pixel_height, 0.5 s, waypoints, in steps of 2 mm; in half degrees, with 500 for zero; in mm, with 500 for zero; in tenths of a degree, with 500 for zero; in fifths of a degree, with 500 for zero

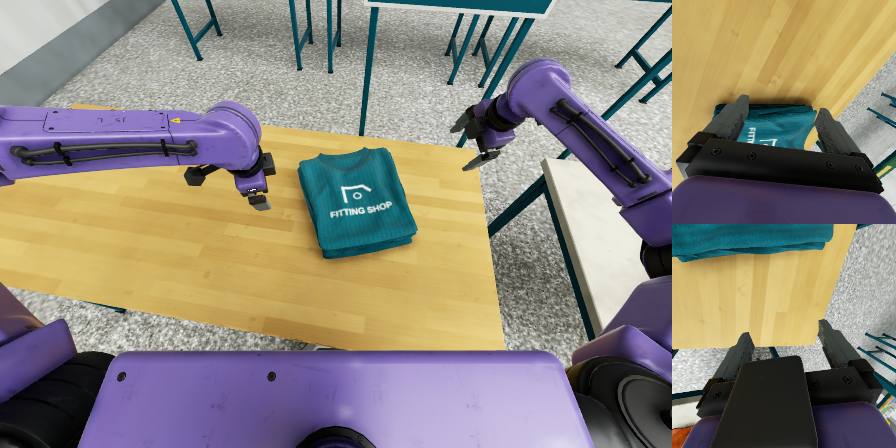R 318 447 478, -8 94 33, -22 -34 91, 94. L -171 447 360, -8 94 33, -22 -34 91, 94. Base. Head 0 60. Camera 1488, 0 87 50, 100 0 0

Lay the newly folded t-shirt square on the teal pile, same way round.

done
